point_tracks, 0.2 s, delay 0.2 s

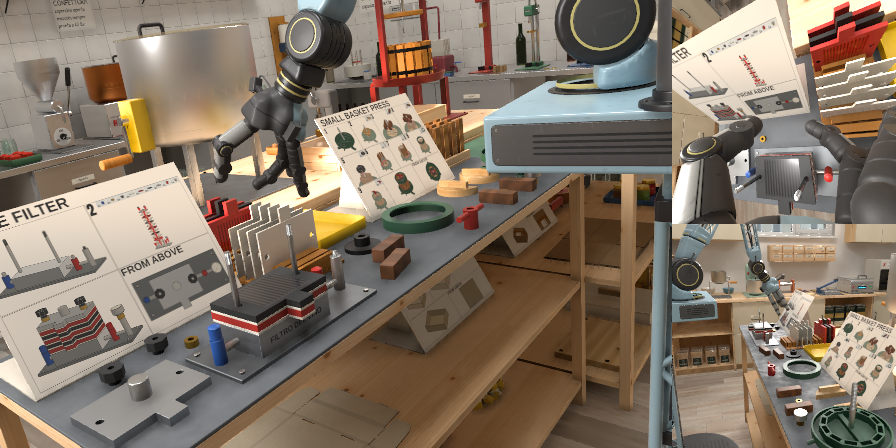R -168 -87 1086, -51 75 43, 72 10 68, 58, tips 0 -42 176, 30 124 157, 0 40 178, -30 122 160. Base. Camera 472, -13 -94 -30
0: (272.6, 119.9, 1.035)
1: (223.3, 171.1, 1.059)
2: (259.3, 177.9, 1.113)
3: (0.000, -0.042, 0.176)
4: (0.030, 0.124, 0.157)
5: (0.000, 0.040, 0.178)
6: (-0.030, 0.122, 0.160)
base: (0.000, 0.000, 0.000)

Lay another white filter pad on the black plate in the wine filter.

0: (270.3, 108.7, 1.109)
1: (238.6, 169.6, 1.113)
2: (272.9, 172.4, 1.167)
4: (0.030, 0.125, 0.158)
6: (-0.030, 0.125, 0.157)
